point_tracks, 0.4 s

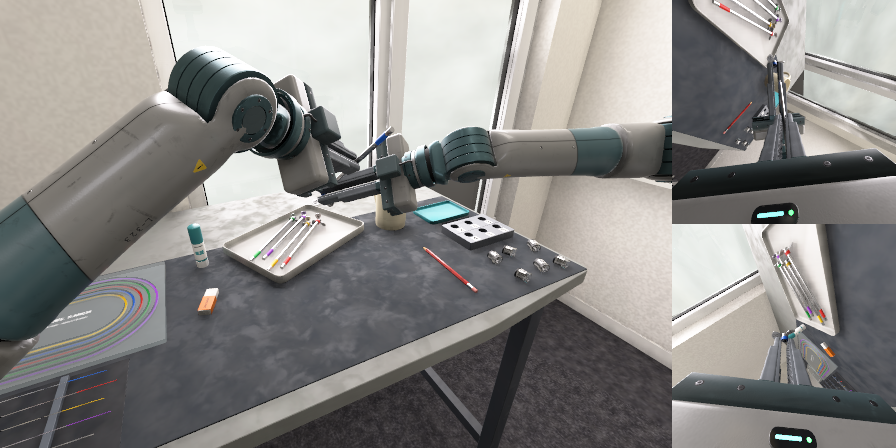R -20 -56 642, -87 20 45, 6 95 -30, 11. L 19 -95 521, 44 4 89, -25 -95 17, 7. Camera 409, -3 -89 -46
0: (383.4, 177.2, 0.589)
1: (324.1, 186.1, 0.647)
2: (325.0, 201.0, 0.638)
10: (307.4, 141.6, 0.413)
11: (345.3, 153.7, 0.523)
12: (349.8, 169.7, 0.518)

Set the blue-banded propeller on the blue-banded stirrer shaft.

0: (384.4, 170.8, 0.577)
1: (323.9, 182.5, 0.633)
2: (324.4, 192.4, 0.628)
10: (308.4, 140.2, 0.414)
11: (345.7, 154.5, 0.523)
12: (349.3, 166.3, 0.520)
